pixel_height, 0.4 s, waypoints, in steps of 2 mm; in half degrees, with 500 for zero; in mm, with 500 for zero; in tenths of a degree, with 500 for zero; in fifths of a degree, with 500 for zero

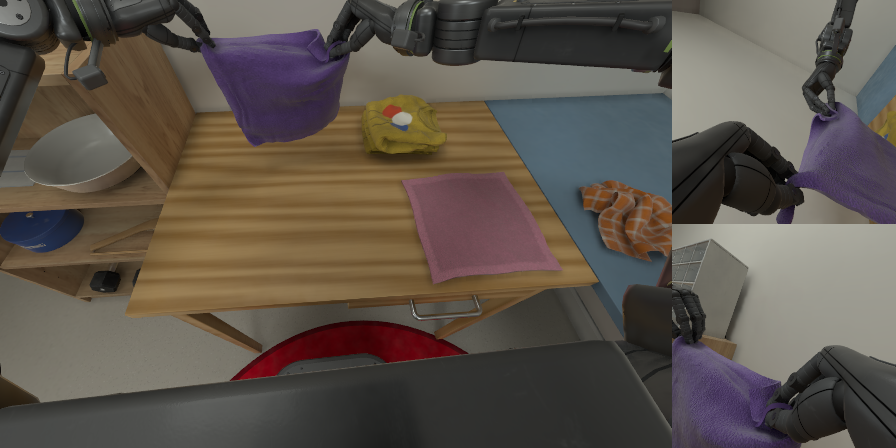R -4 208 485, -69 70 19, -40 -59 71, 0, tips 14 33 105, 19 43 106, 1 42 106, -11 38 102, -24 39 92. L -210 192 465, 42 73 54, -75 61 -24, 0, tips 14 -32 106, 20 -46 107, 4 -42 107, -11 -39 102, -23 -40 92. Base. Head -6 57. Camera 1264, 0 84 54, 100 0 0

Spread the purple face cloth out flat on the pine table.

R330044528504519495500t502525488i497485493m502491495r500500500l500500500 L201039536499499500500t502471486i497517493m499510494r500500500l500500500 B500500500 E500499
